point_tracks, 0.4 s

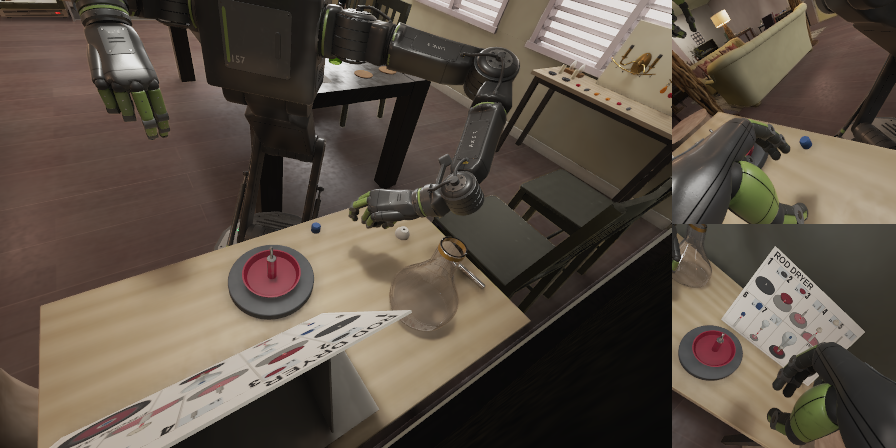R -297 -161 510, -14 69 71, 54 66 -52, 19, tips 15 30 124, 24 64 125, 6 64 125, -10 40 66, -21 39 59. L 83 -11 737, -29 47 83, 93 33 14, 60, tips 15 -9 124, 24 -84 125, 6 -84 125, -10 -40 66, -21 -39 59. Base. Camera 1379, 13 -69 -71
0: (128.8, 43.3, 0.424)
1: (150.0, 118.1, 0.520)
2: (155.7, 130.1, 0.499)
3: (0.015, 0.030, 0.124)
4: (0.024, 0.064, 0.125)
5: (0.006, 0.064, 0.125)
6: (-0.010, 0.040, 0.066)
7: (-0.021, 0.039, 0.059)
10: (392.8, 189.8, 0.637)
11: (385.7, 223.8, 0.743)
12: (354.5, 212.7, 0.732)
13: (0.015, -0.009, 0.124)
14: (0.024, -0.084, 0.125)
15: (0.006, -0.084, 0.125)
16: (-0.010, -0.040, 0.066)
17: (-0.021, -0.039, 0.059)
base: (0.000, 0.000, 0.000)

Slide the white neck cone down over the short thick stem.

0: (128.8, 43.4, 0.424)
1: (149.9, 118.1, 0.520)
2: (155.6, 130.2, 0.499)
5: (0.006, 0.063, 0.126)
10: (403.5, 185.7, 0.669)
11: (398.5, 225.1, 0.762)
12: (369.9, 209.4, 0.770)
